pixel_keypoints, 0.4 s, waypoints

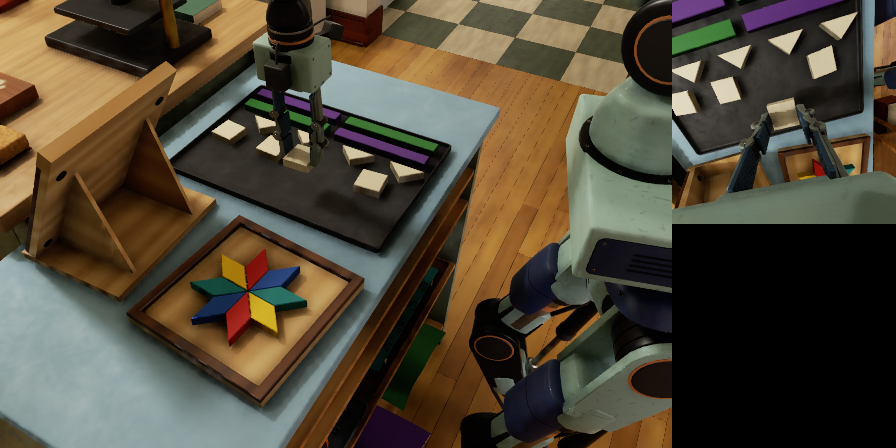R -55 -123 980, 4 73 68, 87 31 -38, 44. Base. Camera 689, 0 -72 -70

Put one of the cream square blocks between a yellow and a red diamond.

R392363396396462403427479395
